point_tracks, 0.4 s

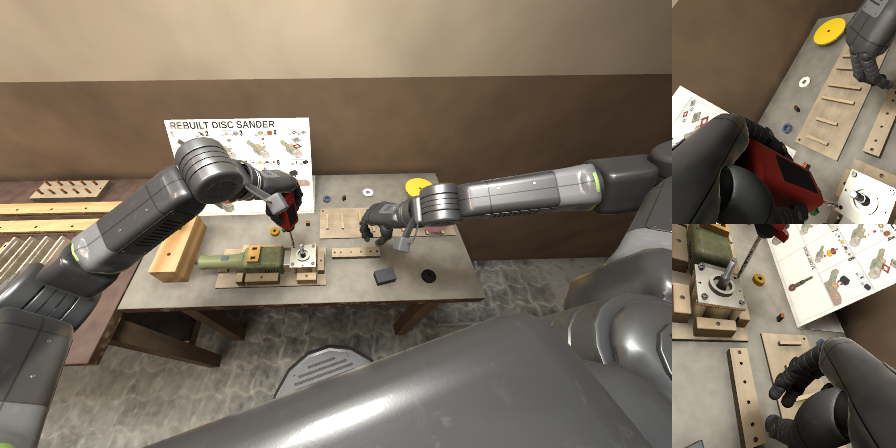R 100 39 626, -1 59 81, -79 -50 35, 13, tips 15 33 125, 24 61 126, 7 61 125, -9 41 66, -21 39 59. L -112 -26 542, -1 58 81, -53 69 -50, 36, tips 16 -21 124, 21 -72 126, 4 -72 125, -13 -70 122, -28 -67 109. Base. Head -17 53. Camera 641, 0 -59 -81
0: (380.1, 208.7, 0.529)
1: (378.2, 240.8, 0.620)
2: (367.6, 234.4, 0.632)
3: (0.015, 0.033, 0.125)
4: (0.024, 0.061, 0.126)
5: (0.007, 0.061, 0.125)
6: (-0.009, 0.041, 0.066)
7: (-0.021, 0.039, 0.059)
10: (275.9, 171.9, 0.444)
11: (278.0, 219.9, 0.528)
12: (293.4, 203.8, 0.555)
13: (0.016, -0.021, 0.124)
14: (0.021, -0.072, 0.126)
15: (0.004, -0.072, 0.125)
16: (-0.013, -0.070, 0.122)
17: (-0.028, -0.067, 0.109)
base: (0.000, 0.000, 0.000)
head: (-0.304, 0.933)

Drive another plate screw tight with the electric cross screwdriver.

0: (379.9, 208.5, 0.530)
1: (378.1, 240.6, 0.621)
2: (367.4, 234.1, 0.633)
10: (274.6, 166.8, 0.436)
11: (279.0, 214.5, 0.522)
12: (290.6, 202.6, 0.543)
13: (0.016, -0.058, 0.110)
14: (0.020, -0.051, 0.119)
15: (0.005, -0.061, 0.122)
16: (-0.013, -0.064, 0.120)
